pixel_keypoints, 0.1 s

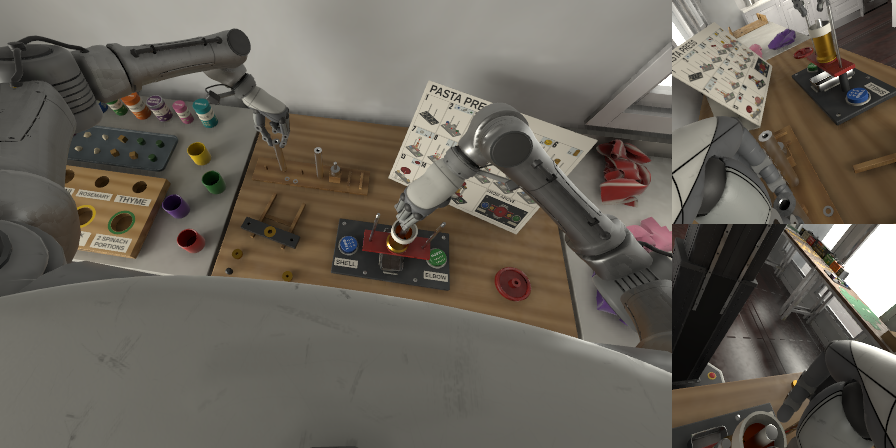R 172 -7 613, -4 40 91, -84 48 -25, 14, tips 15 30 134, 17 72 136, 7 47 80, -11 44 72. L -170 -231 793, -3 58 81, -99 -14 6, 5, tips 16 -35 134, 16 -66 135, 7 -47 75, -11 -44 66. Base. Head 9 66. Camera 1583, 0 -41 -91

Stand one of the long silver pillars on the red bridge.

R611442485596480488581490488t500500500i500500500m500500500r500500500 L431303451435365457441366458t503473489i506527489m500500498r500499497 B500500500
